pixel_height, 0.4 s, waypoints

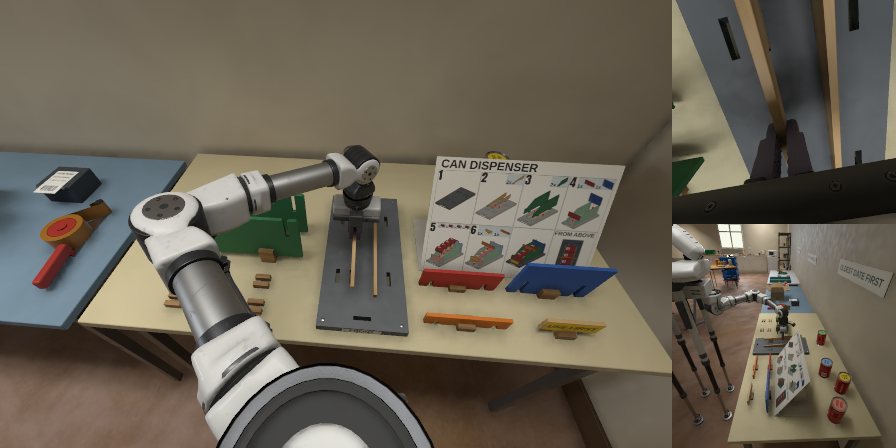R 50 576 482, 0 100 0, 100 0 -8, 8. Base. Head -5 48. Camera 648, 0 74 67, 100 0 0

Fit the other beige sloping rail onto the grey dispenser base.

R352237055500501500492 B500500500 E500500
